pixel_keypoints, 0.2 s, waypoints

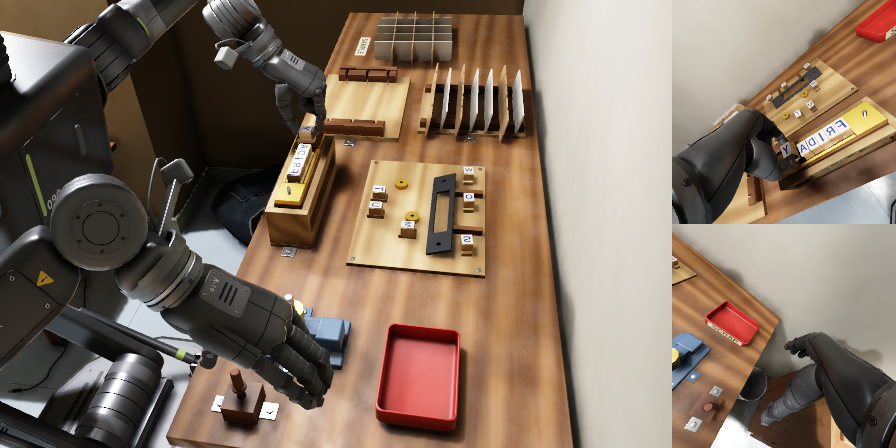R -72 142 586, 6 75 66, 98 8 -18, 96, tips 15 -12 123, 21 106 124, 4 106 125, -13 107 122, -28 104 102. L -53 -167 1025, 6 75 66, -98 -8 18, 7, tips 16 -32 124, 15 -63 125, 7 -45 63, -10 -42 56, -22 -42 51. Base. Camera 1480, -6 -75 -66

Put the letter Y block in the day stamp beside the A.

R409588500 L462273510463366508475366510t502484495i503516495m500500500r500500500l501500500 B500500500
